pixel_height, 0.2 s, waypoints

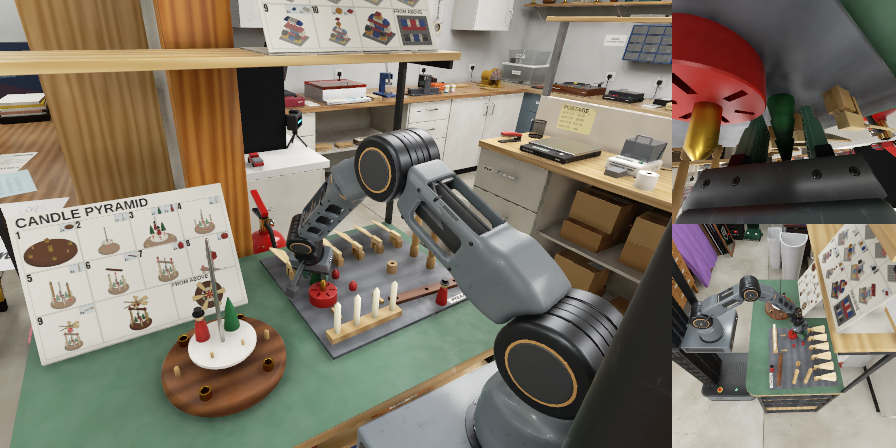R -39 580 828, 12 87 49, -97 0 25, 41. Base. Camera 622, 1 47 88, 100 -2 0

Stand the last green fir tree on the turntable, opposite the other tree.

R315271042500500500479 B500500500
